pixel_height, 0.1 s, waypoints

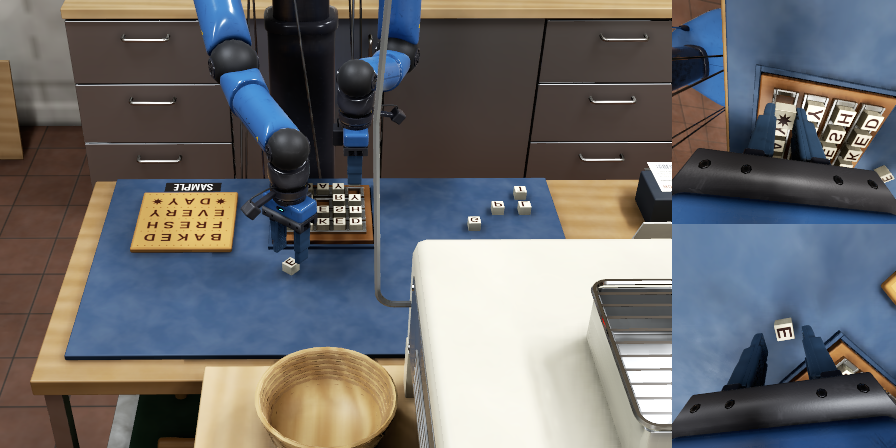R -80 1139 1499, 0 100 1, -77 0 63, 44. L 45 1125 1741, 0 100 0, 1 0 -100, 23. Base. Camera 1203, 0 58 81, 100 -1 0

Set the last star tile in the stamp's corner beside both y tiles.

R291259039 L354183054500501500477 B500499500
